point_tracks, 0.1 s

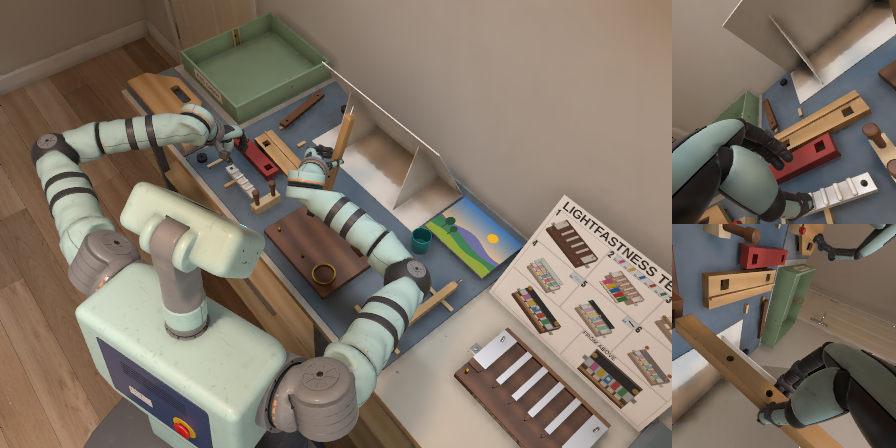R -3 -159 1326, 71 -17 69, -61 -62 48, 11, tips 14 24 107, 17 48 105, 5 47 105. L -251 -174 1403, -1 58 81, -53 69 -50, 36, tips 13 -15 105, 18 -63 105, 4 -64 105. Base. Camera 1192, 1 -58 -81
0: (295.7, 160.9, 1.244)
1: (337.9, 160.2, 1.319)
2: (329.8, 152.7, 1.334)
3: (0.014, 0.024, 0.107)
4: (0.017, 0.048, 0.105)
5: (0.005, 0.047, 0.105)
10: (228.6, 118.8, 1.305)
11: (228.4, 160.8, 1.389)
12: (242.2, 146.8, 1.417)
13: (0.013, -0.015, 0.105)
14: (0.018, -0.063, 0.105)
15: (0.004, -0.064, 0.105)
base: (0.000, 0.000, 0.000)

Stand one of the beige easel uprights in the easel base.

0: (293.8, 158.7, 1.251)
1: (336.0, 158.5, 1.325)
2: (331.1, 154.0, 1.336)
3: (0.014, 0.060, 0.092)
4: (0.017, 0.031, 0.097)
5: (0.004, 0.032, 0.096)
14: (0.018, -0.063, 0.106)
